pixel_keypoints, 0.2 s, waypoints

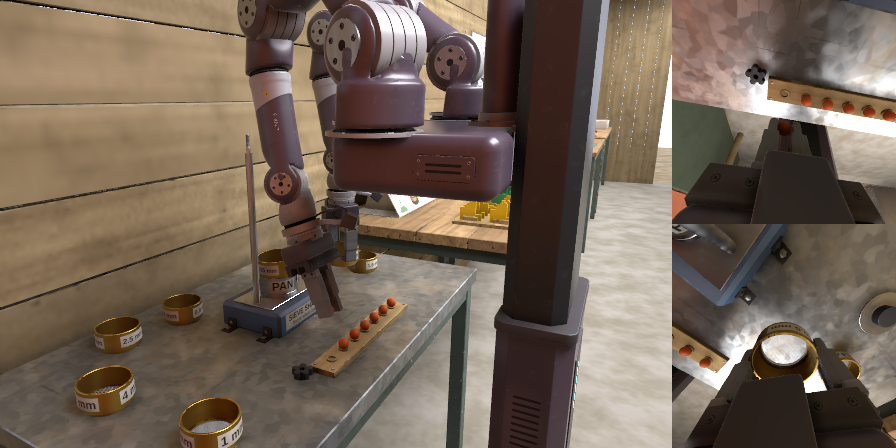R 15 66 1184, 2 97 25, -42 -22 88, 80. L -12 143 836, 32 95 5, 51 -21 83, 18. Base. Camera 1210, -2 -97 -24

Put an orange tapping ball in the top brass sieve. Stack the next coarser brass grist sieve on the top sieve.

R504459463513541466496526461 L467492534489585535480593545 B500500500
